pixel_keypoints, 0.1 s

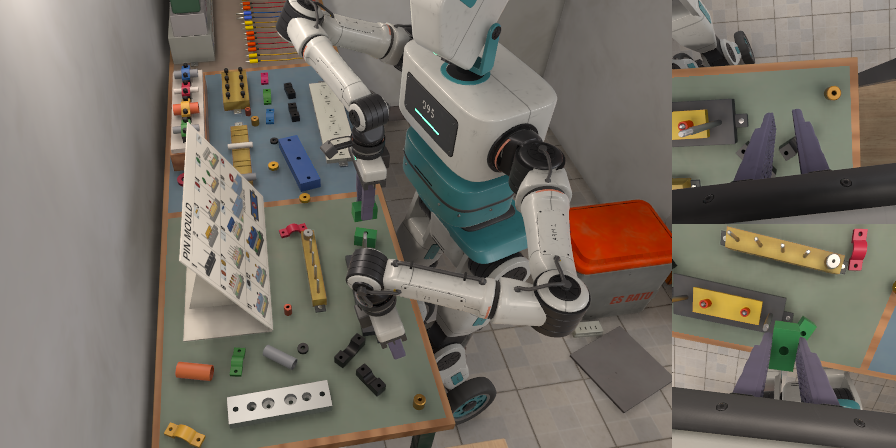R 63 -35 1332, 0 69 73, -23 -71 67, 29. L 116 236 1167, 25 62 75, 24 70 -67, 23. Base. Camera 1110, 0 -69 -73

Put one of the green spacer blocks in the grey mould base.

R529423497528488505526479490 B500500500
